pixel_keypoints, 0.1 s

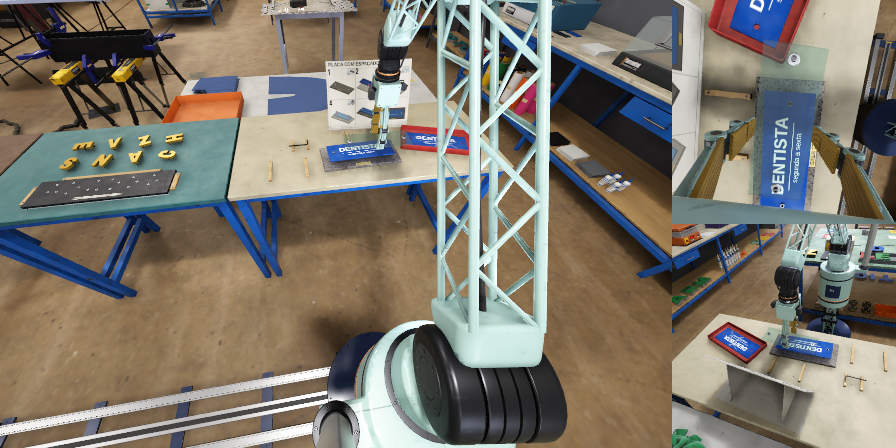R 186 -391 1005, 1 57 82, 11 81 -57, 109. Base. Camera 1565, 0 -58 -82

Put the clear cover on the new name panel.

R534331492528361489534383497 B500500500
